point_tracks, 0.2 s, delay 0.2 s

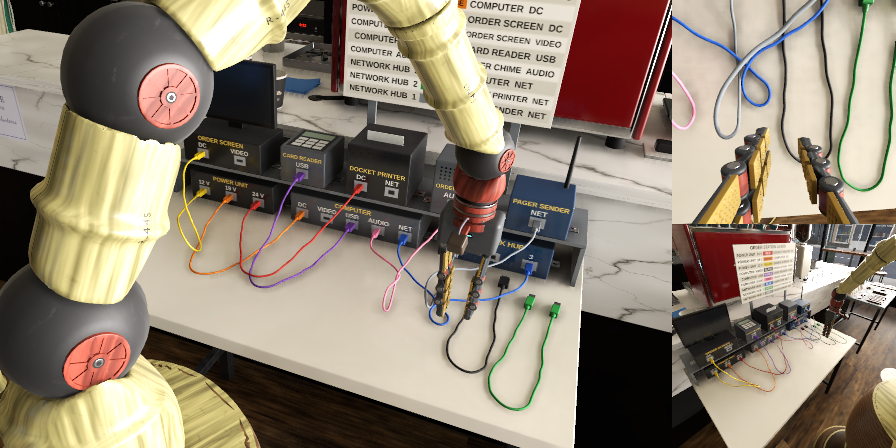R 203 134 961, -4 86 51, 91 24 -34, 30. Base. Camera 682, 3 -86 -51
0: (466.7, 242.5, 0.900)
1: (441.3, 298.2, 0.970)
2: (470.4, 306.8, 0.953)
base: (0.000, 0.000, 0.000)

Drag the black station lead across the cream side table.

0: (463.6, 253.9, 0.912)
1: (439.2, 308.5, 0.982)
2: (467.9, 317.0, 0.964)
